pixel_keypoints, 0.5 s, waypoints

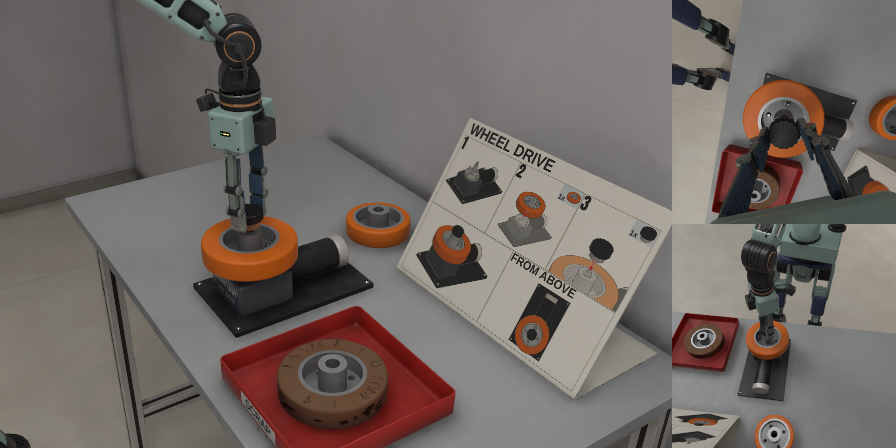R -142 -22 1264, 1 87 49, 43 -45 78, 48. Base. Camera 779, 0 -87 -49

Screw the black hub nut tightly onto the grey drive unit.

R407378501394480521430478481 B500500500
